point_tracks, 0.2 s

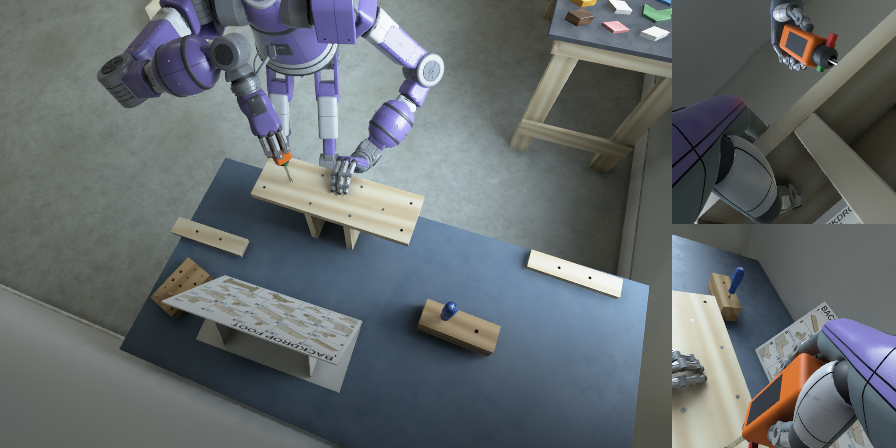R -136 -191 1021, 13 45 88, 40 79 -47, 35, tips 10 24 123, 23 72 125, 3 76 126, -13 65 120. L 3 -88 1163, -30 89 -35, 22 43 88, 12, tips 15 -32 124, 21 -60 125, 2 -58 125, -13 -56 121. Base. Camera 1194, -8 -41 -91
0: (263.0, 106.5, 0.915)
1: (273.4, 133.6, 1.034)
2: (281.3, 150.0, 1.008)
3: (0.010, 0.024, 0.123)
4: (0.023, 0.072, 0.125)
5: (0.003, 0.076, 0.126)
6: (-0.013, 0.065, 0.120)
10: (348.8, 152.8, 1.206)
11: (337.3, 192.9, 1.177)
12: (334.7, 187.0, 1.149)
13: (0.015, -0.032, 0.124)
14: (0.021, -0.060, 0.125)
15: (0.002, -0.058, 0.125)
16: (-0.013, -0.056, 0.121)
base: (0.000, 0.000, 0.000)

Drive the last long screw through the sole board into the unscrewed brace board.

0: (264.5, 110.6, 0.925)
1: (275.5, 138.5, 1.041)
2: (281.0, 150.6, 1.023)
3: (0.022, 0.073, 0.098)
4: (0.020, 0.037, 0.111)
5: (0.004, 0.051, 0.118)
6: (-0.012, 0.066, 0.121)
10: (349.7, 153.3, 1.205)
11: (338.2, 192.4, 1.171)
12: (336.5, 188.7, 1.153)
13: (0.017, -0.083, 0.091)
14: (0.019, -0.033, 0.111)
15: (0.005, -0.042, 0.117)
16: (-0.012, -0.049, 0.118)
